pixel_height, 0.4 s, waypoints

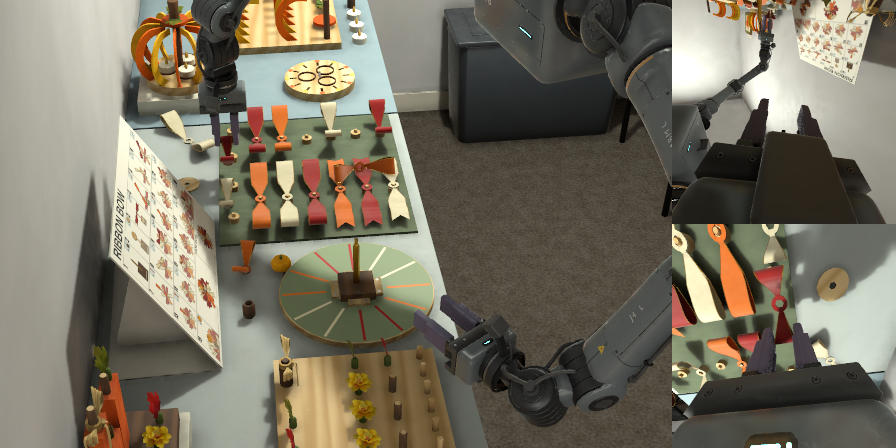R -250 1172 1864, 1 100 -1, -100 1 -9, 27. L 128 1046 1165, -62 -4 78, -78 0 -62, 43. Base. Camera 1255, -1 60 80, 100 2 0

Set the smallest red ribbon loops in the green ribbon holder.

R223134078500500500493 L434313210 B500500500
